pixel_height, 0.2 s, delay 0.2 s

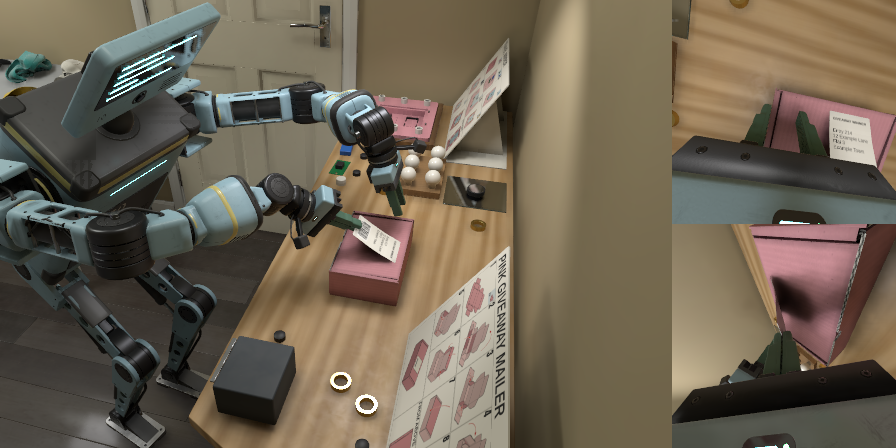R 42 711 958, 82 52 22, -56 82 14, 0. L 149 728 1057, 32 94 -8, -26 0 -97, 36. Base. Camera 844, 0 59 80, 100 0 0

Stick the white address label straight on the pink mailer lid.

R349235100500500500501 L394231109500499499500 B500500500
